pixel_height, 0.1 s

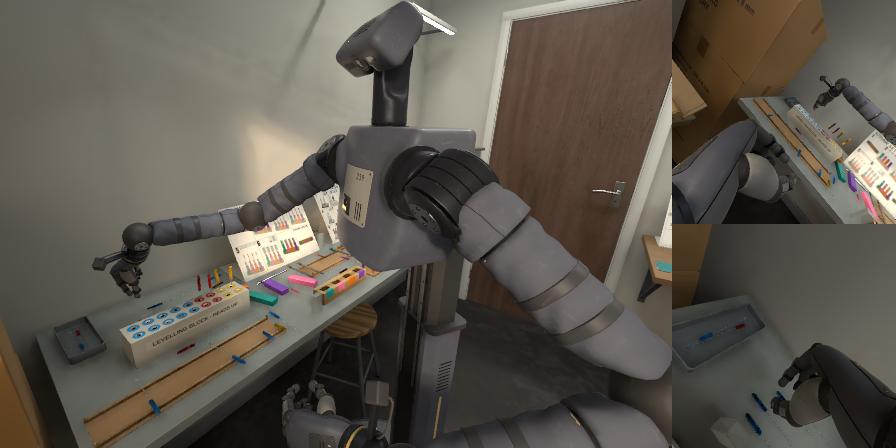R -598 493 800, 8 99 11, -92 4 38, 7, tips 15 31 125, 16 62 125, 7 44 74, -10 40 66, -21 40 59. L -51 453 424, -18 24 95, 98 -5 20, 6, tips 15 -32 125, 15 -62 125, 7 -44 74, -10 -40 66, -21 -39 59. Base. Camera 603, 0 32 95, 100 -1 0

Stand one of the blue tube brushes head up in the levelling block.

R133293101500523504499t500500500i500500500m500500499r500500500l500500499 L304388151500500500501t500500500i500500500m500500499r500500500l500500500 B500500500
